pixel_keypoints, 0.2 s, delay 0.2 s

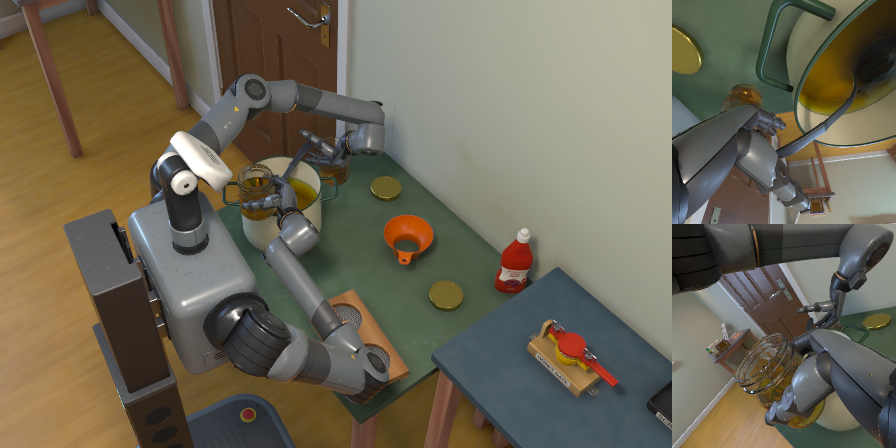R -192 -77 1925, -83 -14 54, 50 -61 62, 84, tips 12 -1 124, 28 99 125, 6 100 125, -17 99 121. L -75 -212 2127, -88 -33 33, -15 -47 -87, 96, tips 16 13 122, 29 -105 124, 6 -107 125, -18 -106 122. Base. Camera 1644, 1 -66 -75

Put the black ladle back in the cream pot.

R460460499412468502431436497t507545496i498474502m500488500r500494501 L511402499t500501500i500499500m500499500r500500500 B500500500
